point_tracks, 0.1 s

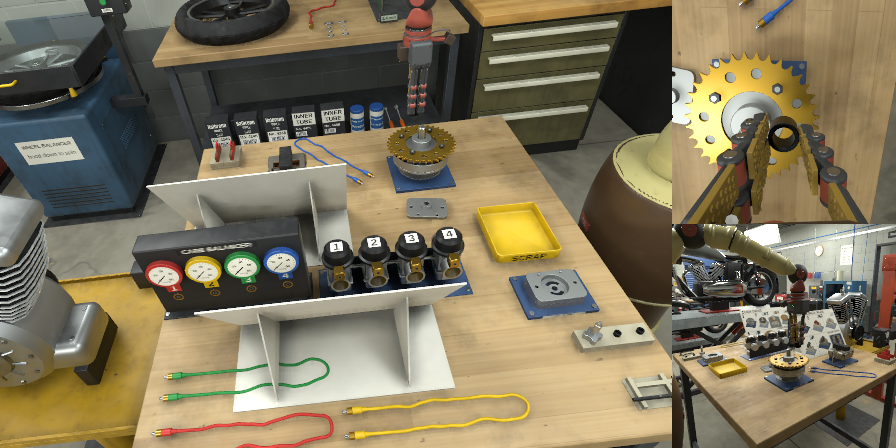R 211 -329 1192, 7 71 70, -15 -68 71, 28. Base. Camera 810, -8 -72 -69
0: (415.5, 58.8, 1.108)
1: (415.3, 106.2, 1.174)
2: (410.4, 97.6, 1.209)
base: (0.000, 0.000, 0.000)

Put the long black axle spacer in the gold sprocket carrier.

0: (423.1, 63.6, 1.083)
1: (421.2, 109.2, 1.159)
2: (419.1, 105.5, 1.173)
